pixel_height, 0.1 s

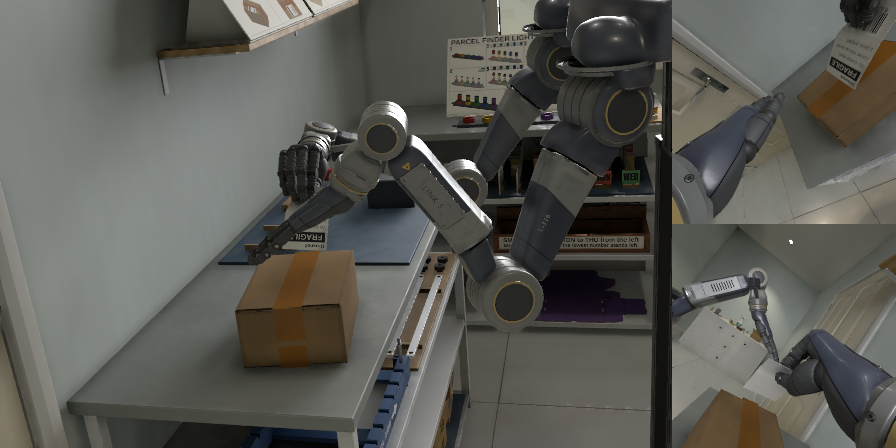R -89 414 1334, -9 62 -78, -7 -79 -61, 0, tips 14 40 124, 17 50 124, 4 51 125, -12 47 120, -27 49 109. L -69 460 1124, 0 100 0, 97 0 -26, 30, tips 55 -104 74, 27 -144 97, 5 -153 102, -17 -145 97, -40 -123 85. Base. Camera 668, -4 33 94, 99 11 0

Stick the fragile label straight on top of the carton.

R311204240t503517493i503486494m500496498r500500500l500501500 L322271199502516502499t500500500i500501499r500500500 B500500500
